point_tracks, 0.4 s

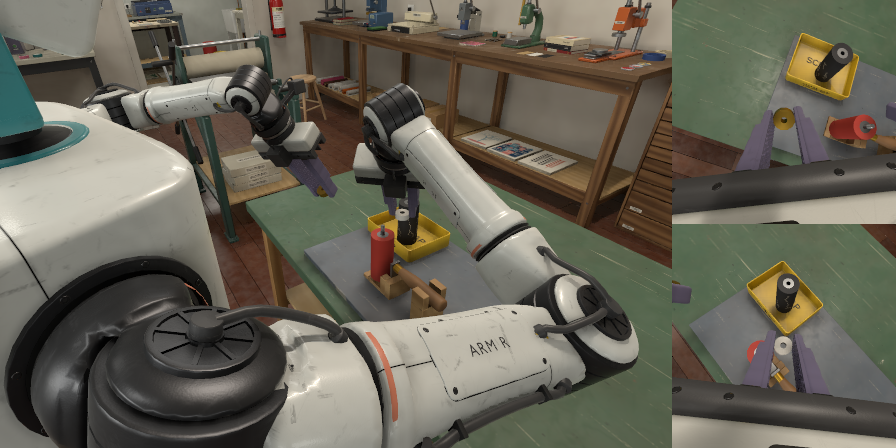R 122 -29 718, 20 41 89, 96 11 -26, 24. L -25 -72 812, 44 55 71, 81 9 -58, 29. Base. Camera 550, -4 -84 -54
0: (398.4, 172.7, 0.611)
1: (389.7, 205.7, 0.724)
2: (414.0, 208.2, 0.713)
10: (292.5, 148.7, 0.727)
11: (332.2, 188.7, 0.798)
12: (313.5, 187.9, 0.826)
base: (0.000, 0.000, 0.000)

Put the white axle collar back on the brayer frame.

0: (375.8, 174.7, 0.613)
1: (376.9, 208.1, 0.723)
2: (387.7, 209.3, 0.717)
10: (292.4, 148.5, 0.727)
11: (326.5, 188.3, 0.806)
12: (318.8, 188.0, 0.818)
